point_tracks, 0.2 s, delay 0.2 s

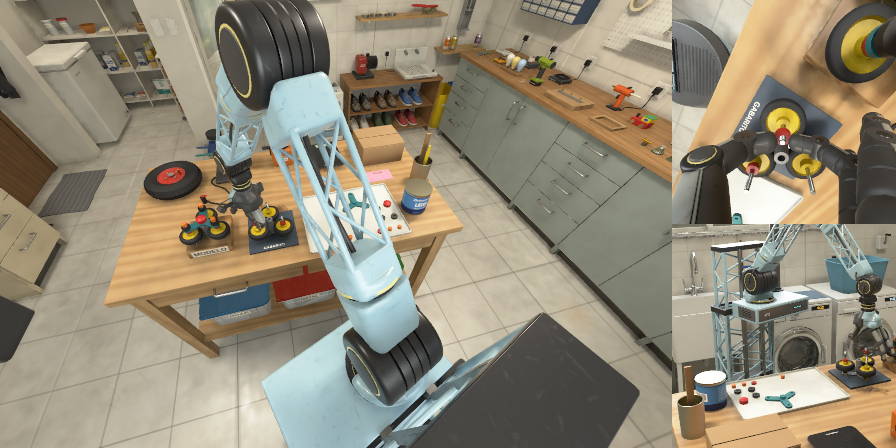R -299 -7 960, 0 65 76, -70 -54 46, 12, tips 0 -20 158, 30 108 171, 0 15 161, -30 96 176. Camera 1711, 0 -65 -76
0: (246.0, 197.6, 0.869)
1: (256.9, 223.4, 0.952)
2: (252.1, 218.7, 0.967)
3: (0.000, -0.020, 0.158)
4: (0.030, 0.108, 0.171)
5: (0.000, 0.015, 0.161)
6: (-0.030, 0.096, 0.176)

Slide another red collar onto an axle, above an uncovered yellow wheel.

0: (247.9, 202.4, 0.886)
1: (257.5, 226.4, 0.973)
2: (254.5, 223.5, 0.982)
3: (0.000, -0.015, 0.156)
4: (0.030, 0.108, 0.170)
5: (0.000, 0.008, 0.157)
